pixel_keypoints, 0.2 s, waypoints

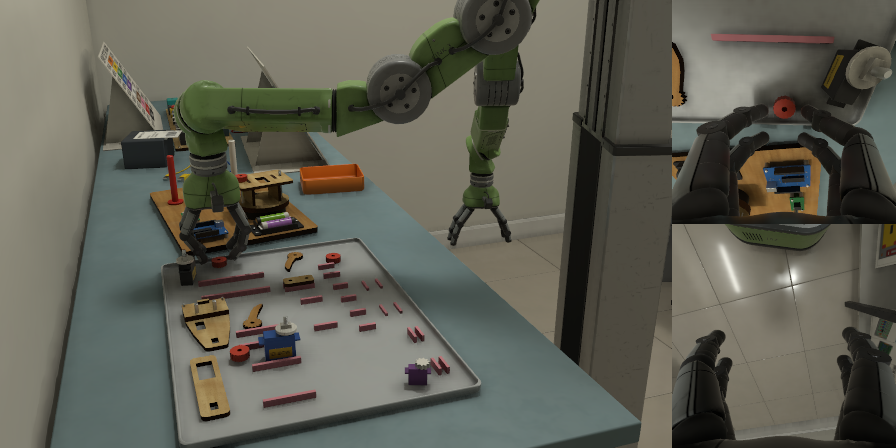R 386 35 1858, 3 93 36, -100 5 -5, 126, tips 18 -74 147, 18 74 147, -18 74 147, -18 -74 147. L -207 44 1200, 1 89 45, -96 13 -24, 36, tips 19 26 147, 18 -25 146, -18 -25 146, -18 25 146. Base. Camera 1314, -3 -93 -36

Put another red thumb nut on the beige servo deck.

R643455500668516500614520500t500500500i500500500m500500500r500500500 L376449502364546502399539503t500500500i500500500m500500500r500500500 B499500500
